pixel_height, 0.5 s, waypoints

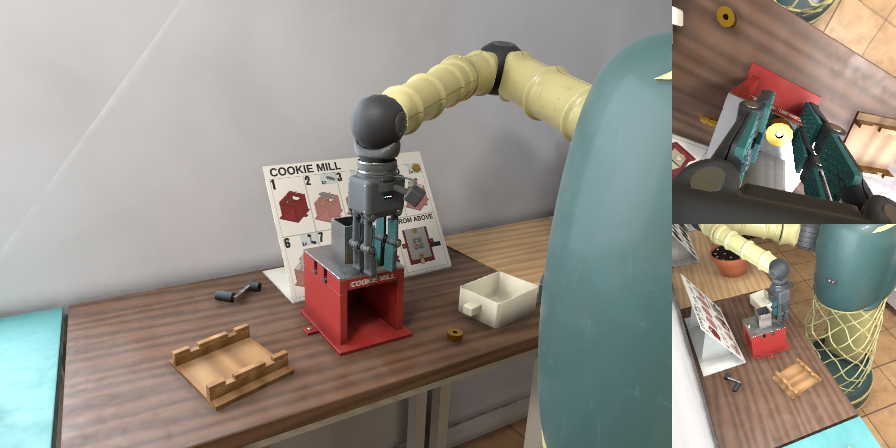R 64 313 782, -1 100 0, -80 -1 -59, 31. Base. Camera 469, 0 30 95, 100 1 0

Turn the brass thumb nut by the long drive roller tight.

R376257156501387500500 B500500500
